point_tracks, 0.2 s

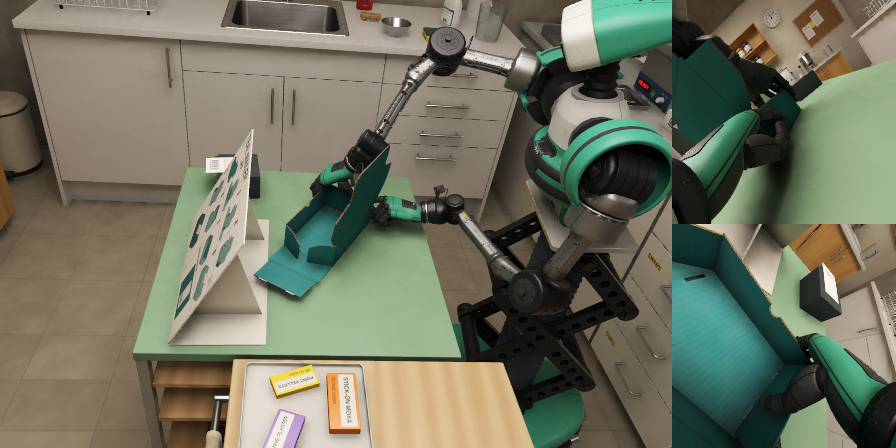R -1 -57 1480, 8 69 72, -96 -13 23, 76, tips 25 4 125, 21 96 125, 4 94 125, -13 97 122, -26 88 110. L 98 -1 1495, -69 55 47, 72 59 37, 0, tips 33 -78 94, 33 -110 121, 6 -40 64, -10 -37 59, -22 -37 54. Base. Camera 1683, 9 -80 -60
0: (330.8, 167.3, 1.393)
1: (351.9, 203.8, 1.469)
2: (317.2, 199.3, 1.491)
3: (0.025, 0.004, 0.125)
4: (0.021, 0.096, 0.125)
5: (0.004, 0.094, 0.125)
6: (-0.013, 0.097, 0.122)
7: (-0.026, 0.088, 0.110)
10: (404.7, 197.1, 1.439)
11: (373.8, 224.7, 1.499)
12: (368.7, 220.3, 1.492)
13: (0.033, -0.078, 0.094)
14: (0.033, -0.110, 0.121)
15: (0.006, -0.040, 0.064)
16: (-0.010, -0.037, 0.059)
17: (-0.022, -0.037, 0.054)
base: (0.000, 0.000, 0.000)

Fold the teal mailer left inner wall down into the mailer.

0: (332.0, 167.1, 1.395)
1: (353.4, 202.6, 1.474)
2: (317.3, 199.2, 1.492)
3: (0.015, 0.000, 0.125)
4: (0.021, 0.094, 0.125)
7: (-0.027, 0.091, 0.108)
10: (403.2, 196.8, 1.441)
11: (372.7, 225.5, 1.498)
12: (367.5, 221.4, 1.490)
14: (0.024, -0.111, 0.121)
15: (0.006, -0.041, 0.065)
16: (-0.010, -0.038, 0.060)
